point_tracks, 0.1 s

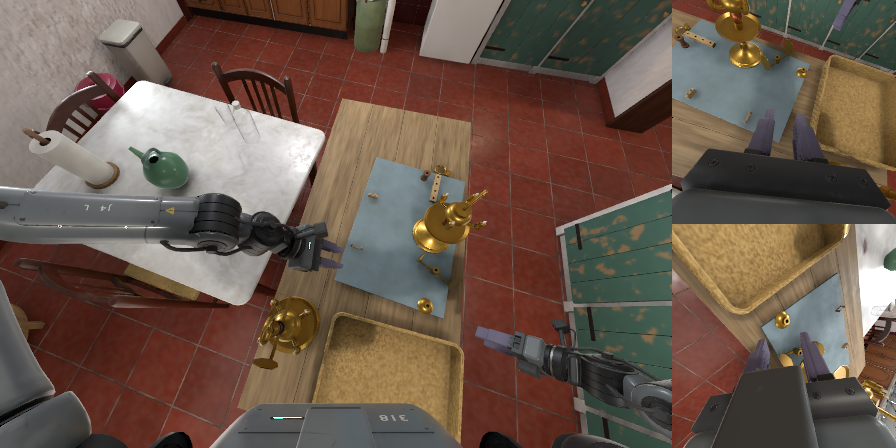R 398 301 594, -54 5 84, -66 -63 -40, 46. L 2 84 557, 70 31 64, -9 93 -36, 29. Base. Head 0 69. Camera 853, 0 -36 -93
0: (545.3, 357.1, 0.494)
1: (490.0, 341.7, 0.607)
2: (480.1, 331.0, 0.581)
10: (296.6, 244.7, 0.481)
11: (334.9, 266.5, 0.549)
12: (336.6, 247.3, 0.566)
base: (0.000, 0.000, 0.000)
head: (-0.001, 1.199)

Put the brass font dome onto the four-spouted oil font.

0: (531.8, 347.3, 0.515)
1: (480.0, 337.9, 0.624)
2: (471.5, 322.1, 0.605)
10: (296.6, 244.8, 0.481)
11: (334.9, 266.6, 0.549)
12: (336.5, 247.4, 0.566)
head: (0.001, 1.198)
